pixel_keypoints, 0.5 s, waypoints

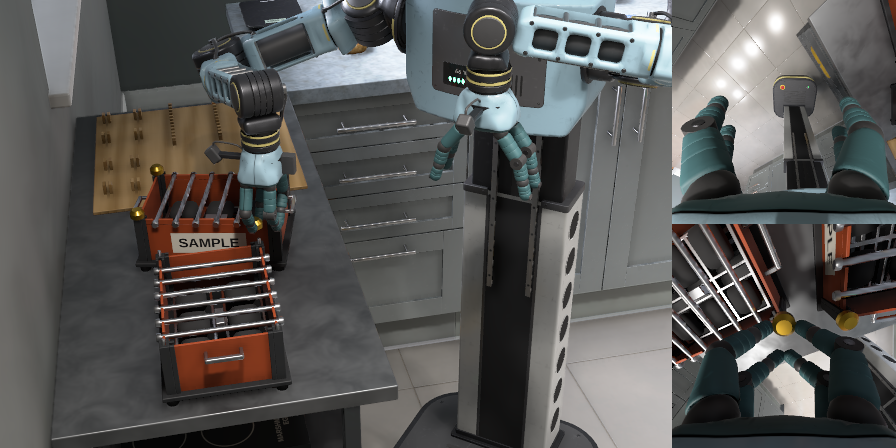R -111 -6 1595, 3 85 52, 23 -51 83, 20, tips 19 -18 131, 19 18 131, -19 7 130, -19 -6 130. L 207 -67 1387, 4 86 52, -87 -22 44, 112, tips 19 66 131, 19 -66 131, -19 -66 131, -19 66 131. Base. Camera 960, -4 -86 -51

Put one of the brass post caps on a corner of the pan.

R428403500431509504435497496t500503499i500494498m500497499r500503499 L650307500 B500500500
